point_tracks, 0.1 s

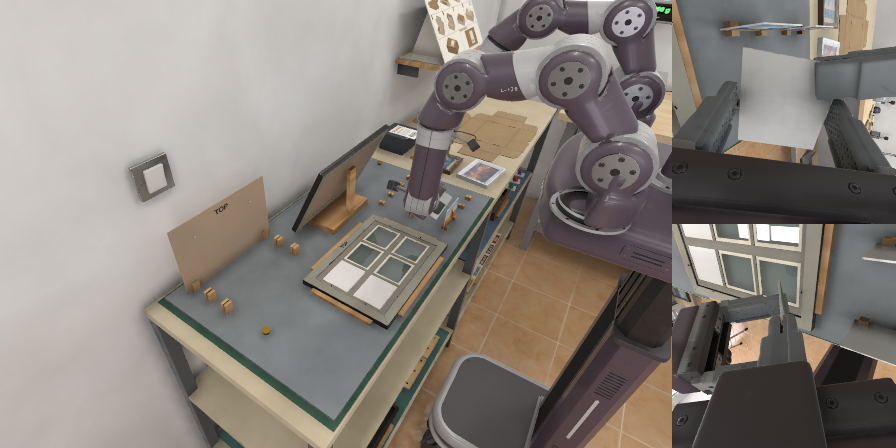R 255 -112 1093, -28 95 15, 33 -5 94, 1. L 262 -67 1085, 33 -6 94, 53 -81 -23, 80. Base. Camera 758, 0 -79 -62
0: (440.2, 141.0, 1.075)
1: (426.0, 182.9, 1.083)
2: (426.8, 183.2, 1.103)
10: (424.6, 198.5, 0.971)
11: (440.2, 183.5, 1.073)
12: (418.9, 213.5, 1.096)
base: (0.000, 0.000, 0.000)

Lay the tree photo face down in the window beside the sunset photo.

0: (440.2, 141.0, 1.075)
1: (426.0, 182.9, 1.084)
2: (426.8, 183.2, 1.102)
10: (424.6, 198.6, 0.971)
11: (439.5, 184.6, 1.073)
12: (419.7, 212.6, 1.095)
